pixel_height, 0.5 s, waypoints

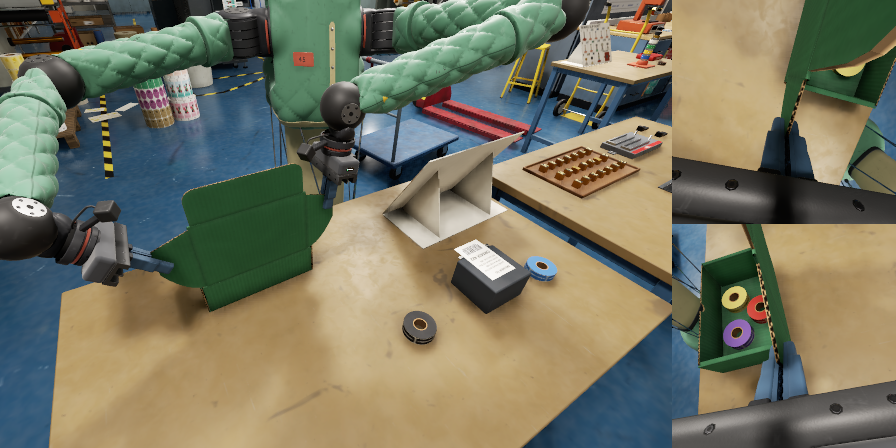R -308 440 430, 62 70 36, 48 2 -87, 2. L -15 417 607, -15 99 -8, -55 -2 84, 2. Base. Camera 611, 1 62 79, 100 -1 0

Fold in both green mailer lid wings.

R164253172497553499498 L317196194497447498498 B500500501
